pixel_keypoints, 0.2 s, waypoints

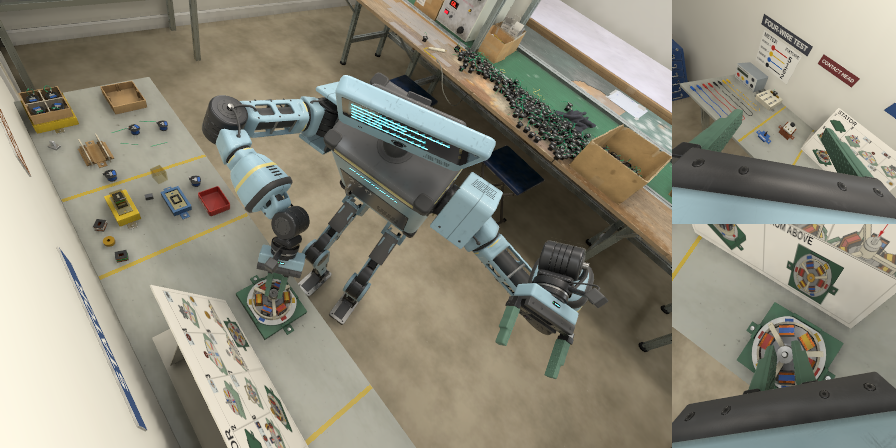R -163 178 939, -26 87 41, -96 -24 -12, 22. L 355 243 662, -50 81 -31, -82 -55 -12, 110. Base. Camera 968, 23 -56 -79

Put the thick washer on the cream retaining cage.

R447543504441602503434599505 B500500500
